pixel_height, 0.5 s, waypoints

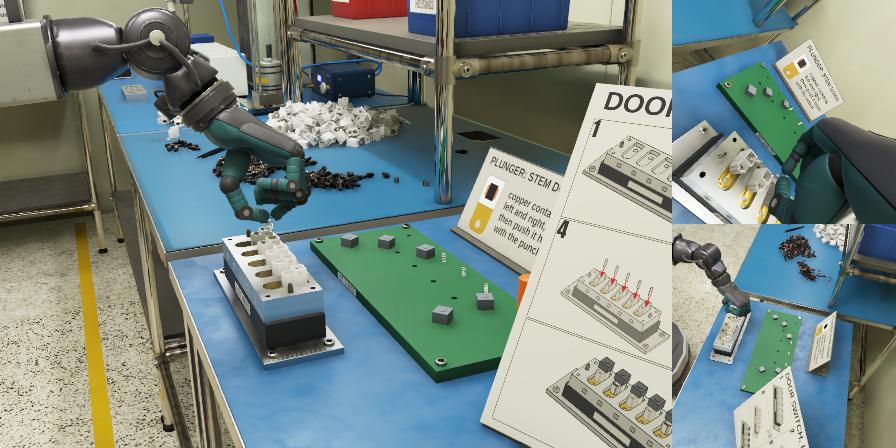R -81 276 774, 5 95 -31, 94 6 34, 0, tips 17 38 104, 19 55 103, 7 36 85, -9 31 77, -18 32 69. Base. Camera 368, -1 34 94, 100 4 0

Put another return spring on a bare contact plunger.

R274237078509500522500t500500500i500499499m500500500r500500500l501501500 B500500500
